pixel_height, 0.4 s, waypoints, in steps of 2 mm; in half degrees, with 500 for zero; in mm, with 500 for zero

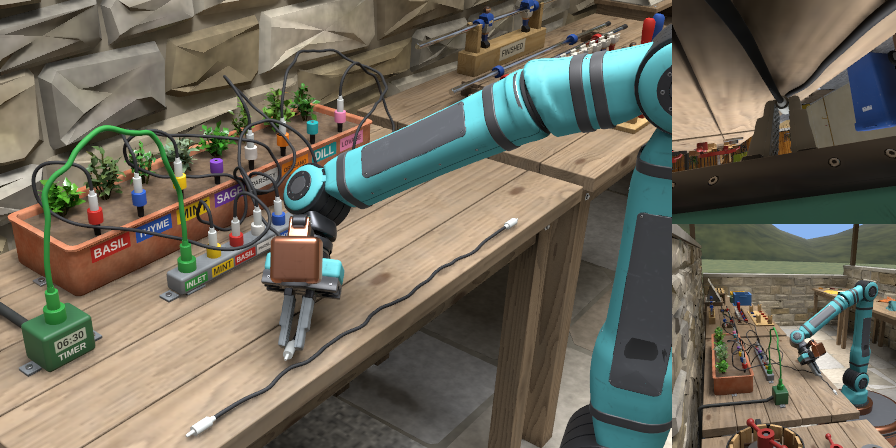R -57 698 986, -16 67 -73, 98 1 -20, 12. Camera 1527, 0 46 89, 100 -1 0

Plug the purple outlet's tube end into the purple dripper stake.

R288235500535492493488
